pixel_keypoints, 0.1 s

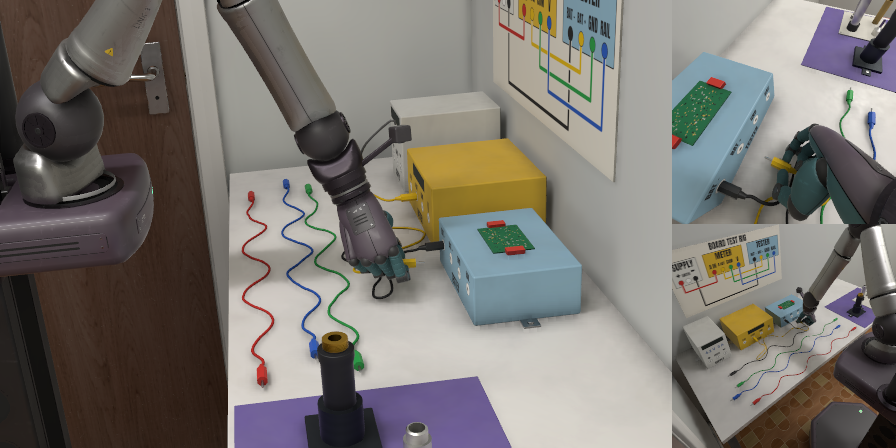R 100 66 1340, 44 58 69, 14 71 -69, 3, tips 18 34 106, 19 58 108, 7 45 63, -10 43 56, -22 42 51. Base. Camera 608, -7 -92 -38

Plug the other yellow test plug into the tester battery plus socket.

R550494501581555501583569503t501504499i501496498m500499500r500500500l500500500 B500500500
